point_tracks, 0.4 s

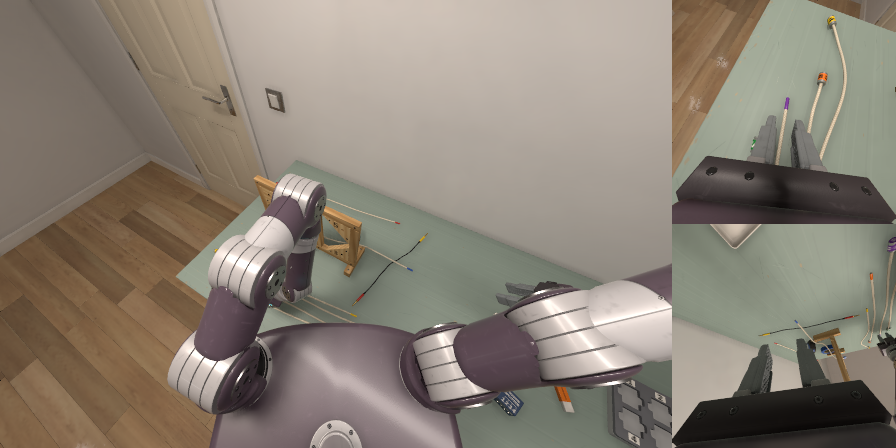R 446 182 629, -39 3 92, -79 50 -35, 36. L -237 224 810, -60 25 76, 37 -76 54, 24. Base. Head 0 54. Camera 822, 0 -59 -81
0: (564.9, 305.9, 0.519)
1: (512.3, 286.4, 0.639)
2: (500.7, 299.4, 0.620)
10: (279.6, 288.2, 0.719)
11: (267.7, 284.0, 0.822)
12: (260.8, 295.9, 0.798)
base: (0.000, 0.000, 0.000)
head: (-0.001, 0.943)

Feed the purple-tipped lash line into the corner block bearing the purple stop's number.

10: (279.8, 288.5, 0.728)
11: (268.1, 284.4, 0.831)
12: (261.4, 296.2, 0.808)
base: (0.000, 0.000, -0.001)
